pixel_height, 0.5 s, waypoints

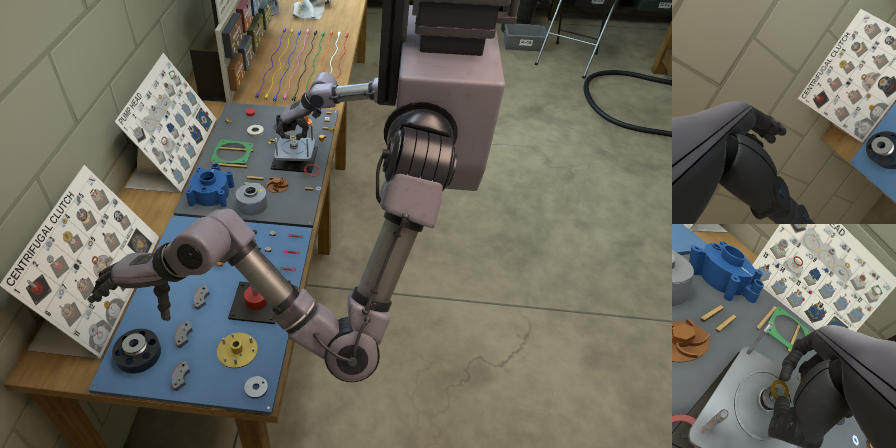R -144 1129 1553, 0 100 0, -99 0 13, 9, tips 16 29 108, 22 62 109, 5 44 65, -12 42 57, -28 39 53. L -362 825 637, -29 94 -17, 91 21 -36, 96, tips 15 12 123, 26 -105 124, 5 -106 125, -16 -106 122, -40 -102 103. Base. Camera 1213, 0 70 71, 100 0 0

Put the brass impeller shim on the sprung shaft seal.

R292139074500501500491t501504499i500496498m500500500r500499501l500500500 L136300388500499499500 B500500500
